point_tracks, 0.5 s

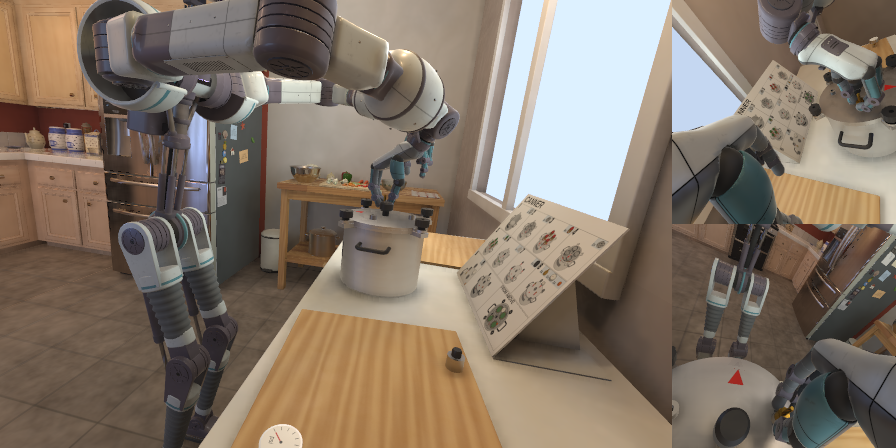R 139 -65 905, -6 98 18, -73 -16 66, 6, tips 20 45 153, 34 72 154, 8 70 154. L 270 -181 1104, -9 97 23, -45 -25 86, 37, tips 21 -19 154, 21 -97 155, 9 -55 93. Base. Camera 1213, 8 -97 -24
0: (388.3, 156.3, 0.884)
1: (388.5, 200.4, 0.897)
2: (380.8, 199.3, 0.914)
3: (0.020, 0.045, 0.153)
4: (0.034, 0.072, 0.154)
5: (0.008, 0.070, 0.154)
10: (419.1, 133.9, 1.076)
11: (408.6, 169.2, 1.128)
12: (419.5, 171.0, 1.079)
13: (0.021, -0.019, 0.154)
14: (0.021, -0.097, 0.155)
15: (0.009, -0.055, 0.093)
base: (0.000, 0.000, 0.000)

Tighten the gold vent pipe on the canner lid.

0: (389.1, 156.8, 0.883)
1: (383.6, 200.6, 0.896)
2: (383.4, 199.9, 0.915)
3: (0.023, 0.062, 0.147)
4: (0.032, 0.064, 0.151)
5: (0.008, 0.064, 0.151)
10: (418.9, 133.8, 1.076)
11: (408.4, 169.1, 1.128)
12: (419.3, 170.9, 1.079)
14: (0.021, -0.096, 0.155)
15: (0.009, -0.054, 0.093)
